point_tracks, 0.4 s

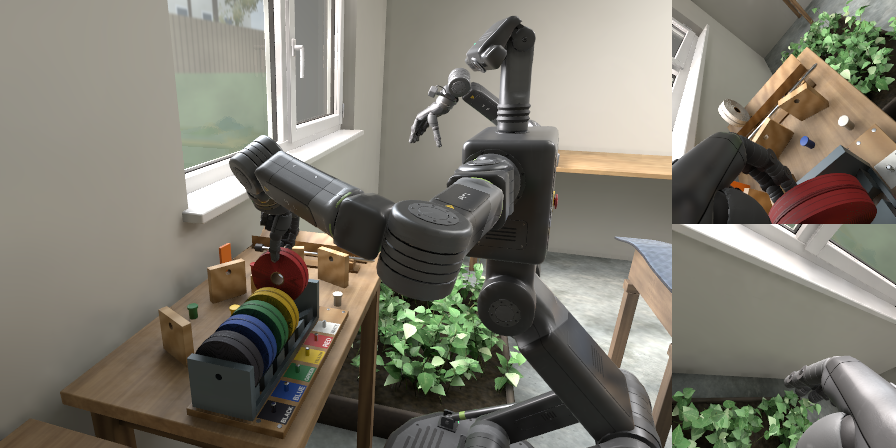R 305 -281 1516, -1 95 33, -63 -26 73, 96, tips 15 -12 123, 21 106 124, 4 106 125, -13 107 122, -28 104 102. L -108 51 861, -17 90 40, -29 35 -89, 25, tips 15 -26 124, 23 -66 126, 6 -66 126, -10 -43 56, -22 -42 51. Base. Camera 534, 1 -94 -33
0: (427.1, 104.3, 1.477)
1: (437.9, 142.8, 1.473)
2: (411.5, 138.5, 1.559)
3: (0.015, -0.012, 0.123)
4: (0.021, 0.106, 0.124)
5: (0.004, 0.106, 0.125)
6: (-0.013, 0.107, 0.122)
7: (-0.028, 0.104, 0.102)
10: (287.0, 191.8, 0.812)
11: (274.3, 254.1, 0.840)
12: (283.7, 244.8, 0.881)
13: (0.015, -0.026, 0.124)
14: (0.023, -0.066, 0.126)
15: (0.006, -0.066, 0.126)
16: (-0.010, -0.043, 0.056)
17: (-0.022, -0.042, 0.051)
base: (0.000, 0.000, 0.000)

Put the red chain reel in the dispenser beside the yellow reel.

0: (427.0, 104.3, 1.477)
1: (437.9, 142.8, 1.474)
2: (411.5, 138.6, 1.559)
10: (287.0, 201.7, 0.817)
11: (275.7, 261.8, 0.851)
12: (282.2, 255.3, 0.879)
13: (0.016, -0.039, 0.121)
14: (0.023, -0.060, 0.124)
15: (0.006, -0.060, 0.124)
16: (-0.010, -0.043, 0.055)
17: (-0.021, -0.041, 0.051)
